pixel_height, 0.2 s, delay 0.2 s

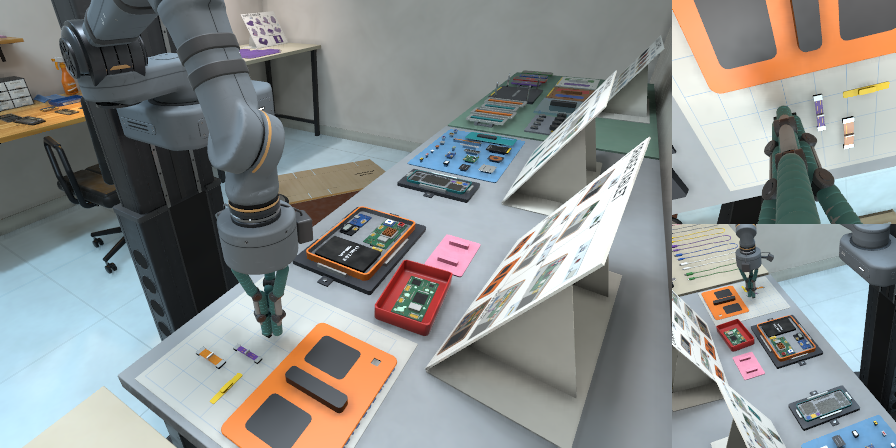R -108 451 441, 0 100 0, -6 0 -100, 3. Base. Camera 488, -1 52 85, 100 2 0

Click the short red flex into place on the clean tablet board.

R290295066500500500497
